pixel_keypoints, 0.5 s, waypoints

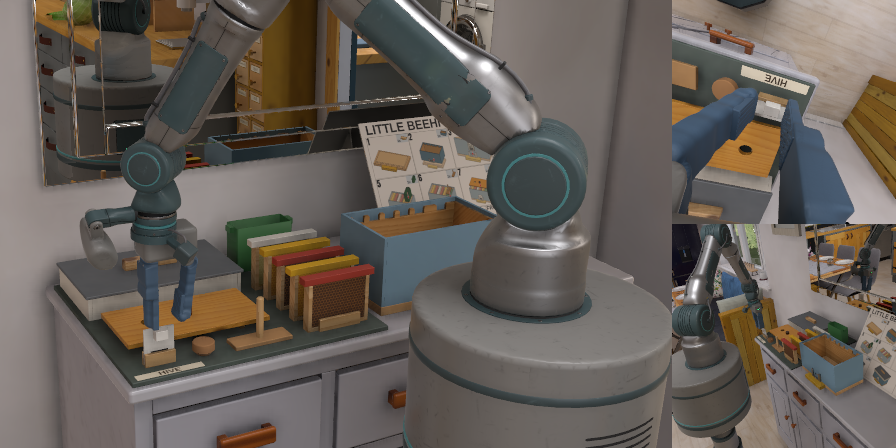R -272 143 1526, -5 93 36, -86 14 -50, 30. Base. Camera 748, 3 -94 -33

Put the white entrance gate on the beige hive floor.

R321560508337663508306672508 B500500500
